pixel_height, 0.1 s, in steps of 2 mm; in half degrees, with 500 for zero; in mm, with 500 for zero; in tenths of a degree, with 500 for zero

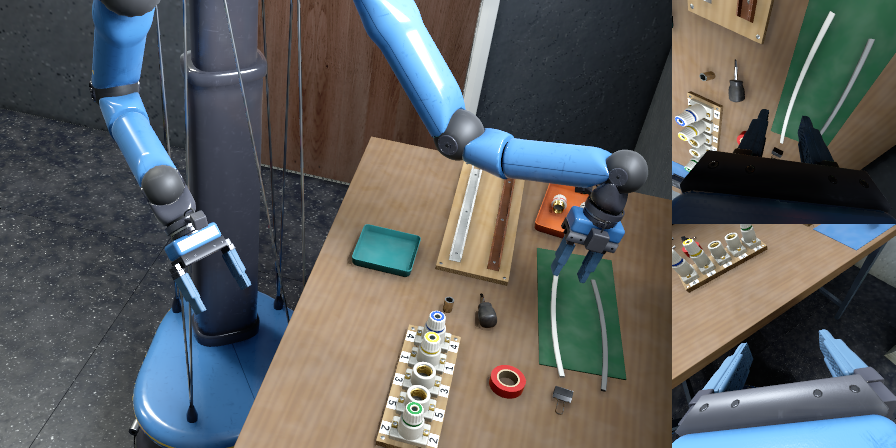R -126 1080 1111, 53 65 -55, -71 -3 -71, 94. L 518 1031 1176, -20 98 -8, 98 20 -7, 43. Base. Camera 1959, 5 63 78, 100 -8 0

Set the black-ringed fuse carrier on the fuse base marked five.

R220293440 L582256464505457507500 B500500500
